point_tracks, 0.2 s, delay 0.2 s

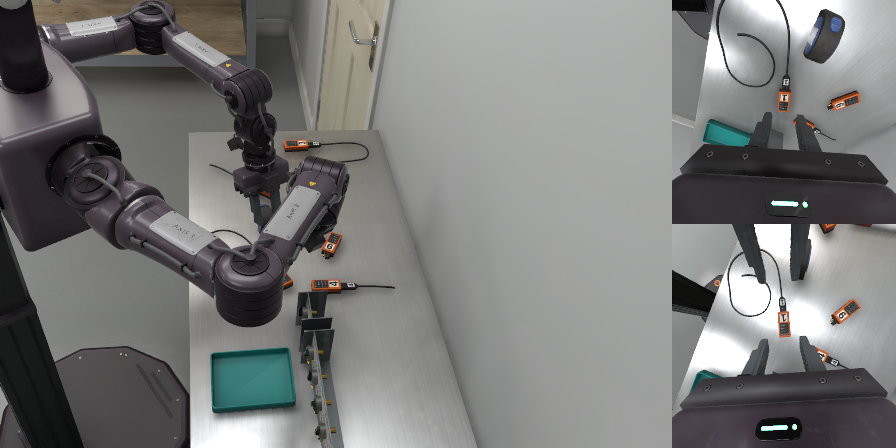R -88 46 1394, -31 40 86, 80 -37 47, 44. L -148 -19 1447, 6 85 53, 80 -36 49, 34. Base. Camera 1182, 10 -70 -71
0: (308.8, 221.8, 1.291)
1: (279.7, 251.2, 1.379)
2: (305.3, 239.4, 1.409)
10: (259.5, 164.6, 1.383)
11: (276.7, 209.9, 1.460)
12: (255.4, 218.7, 1.434)
base: (0.000, 0.000, 0.000)

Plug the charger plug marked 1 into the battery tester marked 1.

done
